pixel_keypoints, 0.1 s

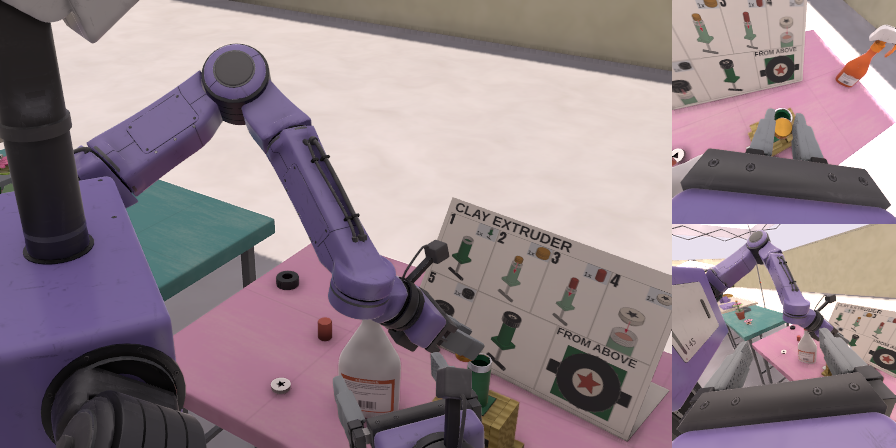R 56 160 783, -26 -39 88, 96 -20 20, 94. L 185 167 1098, 73 43 52, 33 44 -83, 27. Base. Camera 875, 0 -88 -47

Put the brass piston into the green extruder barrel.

R597848500 L572626499632679510626668490 B500500500
